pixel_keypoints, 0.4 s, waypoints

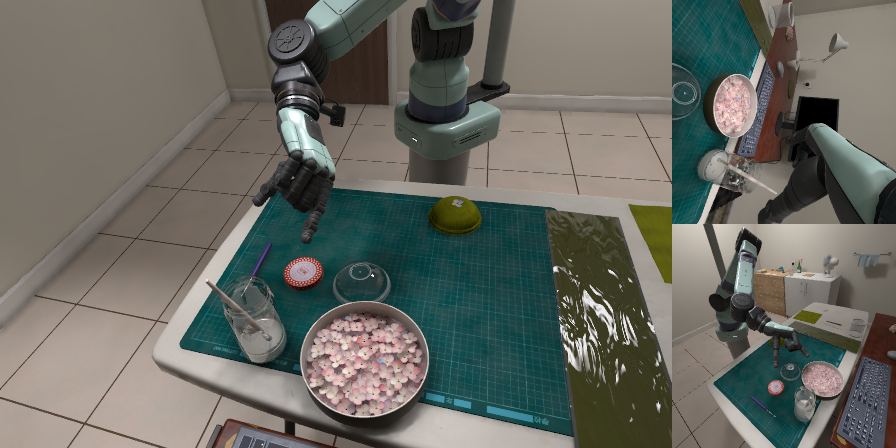R -72 -11 557, -50 86 9, 66 44 -61, 69, tips 16 -11 123, 15 103 125, 7 44 74, -10 40 66, -21 39 59. Camera 562, -10 -74 -66

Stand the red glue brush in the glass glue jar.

R491366501429462507469506503t500499500i500502500m500500500r500500500l500500500
